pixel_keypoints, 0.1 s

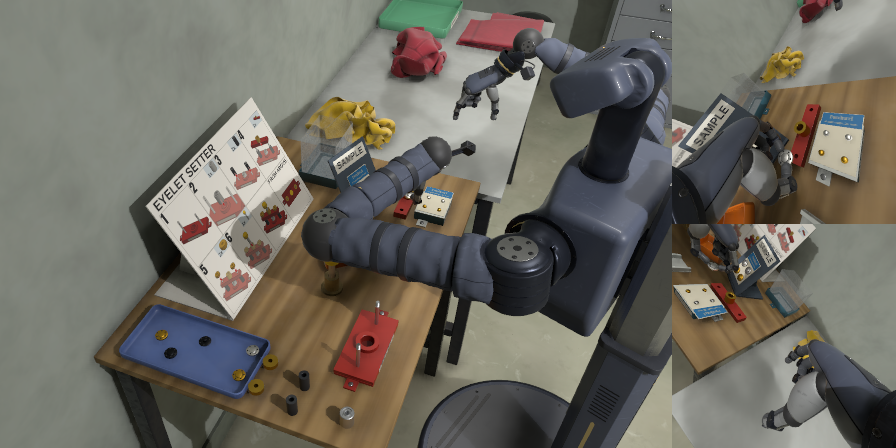R 365 -285 1633, 0 74 67, -100 0 0, 58, tips 15 -3 124, 15 96 125, 6 44 74, -10 41 66, -21 39 59. L 171 -64 1472, 1 74 67, 42 60 -68, 10, tips 18 -29 107, 18 -63 108, 6 -45 63, -10 -42 56, -22 -42 51. Base. Camera 1004, 0 -75 -67

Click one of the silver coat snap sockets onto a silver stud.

R644276500649337500623337500m500500500r500500500l499500499 L588393523586456525582449520t500493497i501507497m500501501r500500500l500500500 B500500500
